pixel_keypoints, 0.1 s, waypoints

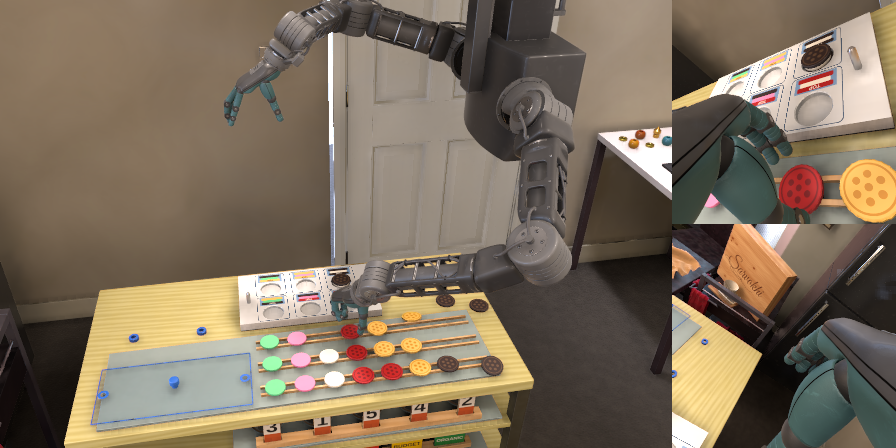R -193 -253 1524, 1 84 54, -99 9 -13, 96, tips 15 -12 123, 21 106 124, 4 106 125, -13 107 122. L 37 242 1562, 0 85 53, 62 41 -66, 54, tips 15 -12 124, 24 -81 125, 6 -81 125, -10 -40 66. Base. Camera 1095, -1 -84 -54

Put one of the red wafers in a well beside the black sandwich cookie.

R415269500 L515594506525665505504640508t500500500i500501500m500500500r500500499 B500500500
